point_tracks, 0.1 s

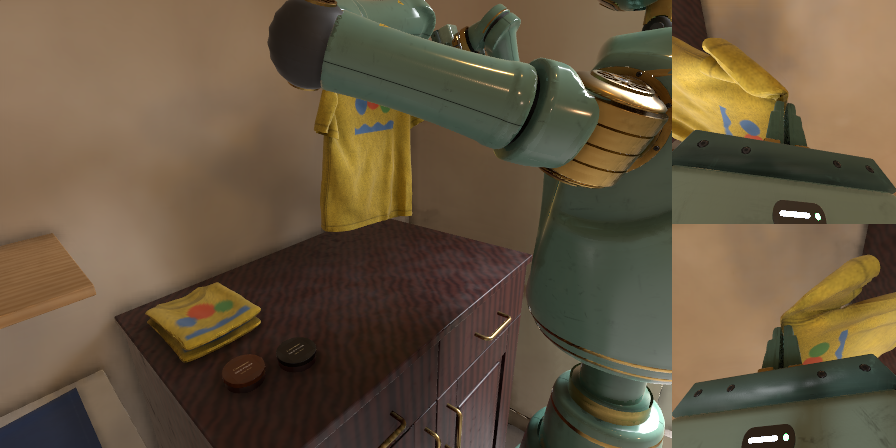R 200 -389 971, -71 16 68, 33 94 12, 3. L 7 -314 803, -52 9 85, -27 -96 -6, 4. Base. Camera 487, -6 -94 -35
0: (458.2, 46.9, 0.889)
1: (412.6, 64.9, 0.969)
2: (415.3, 73.7, 0.972)
10: (373.1, 45.6, 0.702)
11: (336.7, 67.6, 0.803)
12: (339.7, 78.7, 0.804)
base: (0.000, 0.000, 0.000)

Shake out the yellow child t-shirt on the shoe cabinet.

0: (458.3, 46.8, 0.889)
1: (412.6, 64.4, 0.969)
2: (415.6, 74.1, 0.972)
10: (373.1, 45.5, 0.701)
11: (336.5, 67.1, 0.802)
12: (339.8, 79.2, 0.804)
